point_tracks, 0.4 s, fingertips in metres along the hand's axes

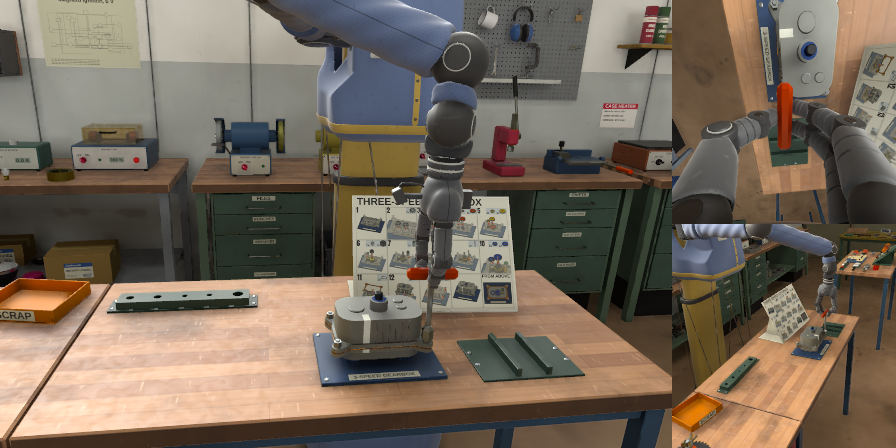R 173 85 896, -4 93 35, -1 -35 93, 12, tips 0 -17 177, 15 16 178, -15 18 178. Base. Camera 552, 2 -95 -31
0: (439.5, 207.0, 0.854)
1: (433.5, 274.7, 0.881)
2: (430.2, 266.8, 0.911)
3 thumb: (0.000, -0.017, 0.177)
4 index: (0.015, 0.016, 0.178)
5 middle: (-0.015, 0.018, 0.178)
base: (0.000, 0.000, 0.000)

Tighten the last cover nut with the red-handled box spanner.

0: (436.0, 207.0, 0.855)
1: (428.0, 272.5, 0.890)
2: (434.9, 269.0, 0.904)
3 thumb: (0.000, 0.008, 0.165)
4 index: (0.015, 0.000, 0.171)
5 middle: (-0.015, -0.004, 0.168)
